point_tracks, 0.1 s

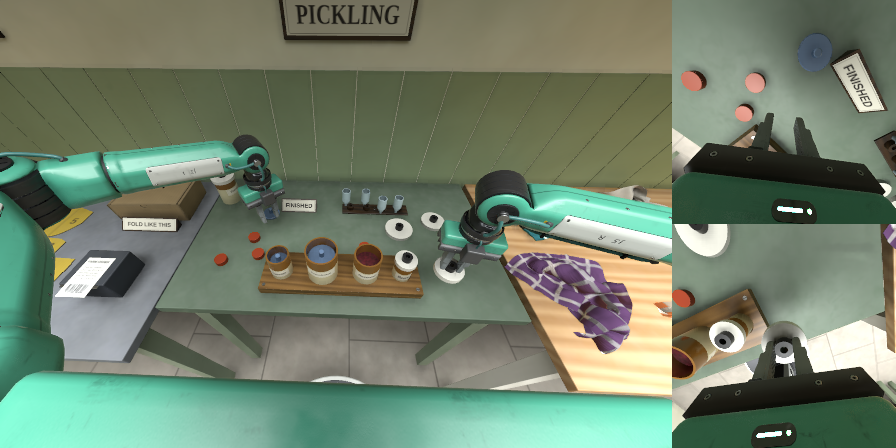R 269 96 522, 0 66 75, 97 19 -17, 24. L -203 -26 685, 0 67 74, 78 -46 42, 31. Base. Camera 589, 0 -67 -74
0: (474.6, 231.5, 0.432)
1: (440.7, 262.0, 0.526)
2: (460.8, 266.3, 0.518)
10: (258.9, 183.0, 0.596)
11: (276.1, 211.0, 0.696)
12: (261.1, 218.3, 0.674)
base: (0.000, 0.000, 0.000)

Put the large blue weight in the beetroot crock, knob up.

0: (450.8, 223.2, 0.423)
1: (421.8, 256.0, 0.517)
2: (439.2, 259.7, 0.510)
10: (258.5, 177.7, 0.640)
11: (273.5, 203.5, 0.743)
12: (262.1, 212.4, 0.715)
base: (0.000, 0.000, 0.001)
